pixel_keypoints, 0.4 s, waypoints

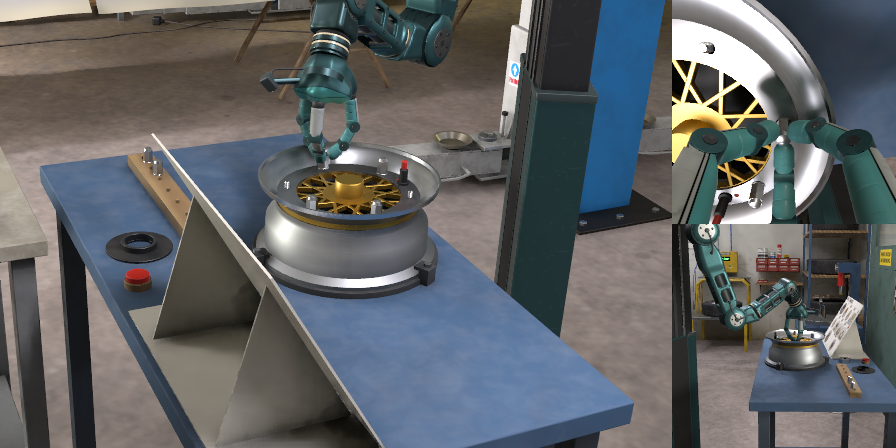R -20 -116 1783, -4 90 43, 26 -41 87, 10, tips 0 -13 152, 11 6 151, -12 7 151. Base. Camera 813, 4 -90 -44

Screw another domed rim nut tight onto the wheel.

R490280498486393497487381500t500498500i501501500m499501500 B500500500
